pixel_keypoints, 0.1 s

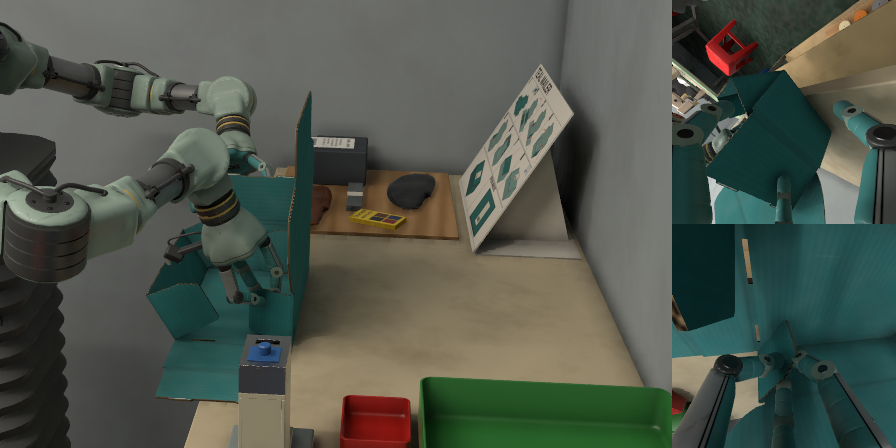R -106 108 1606, 35 81 47, 47 -59 66, 0, tips 0 -8 141, 4 3 147, -6 3 147. L -168 -23 1871, 8 85 -52, 16 51 85, 126, tips 0 69 147, 60 -34 146, -65 -37 146. Base. Camera 707, 3 -94 -34

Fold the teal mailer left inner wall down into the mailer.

R393524503415642495434605510t500519489i466479466m535480466 L397393498409512500387444497t500502500i501499500m501499501 B500500500
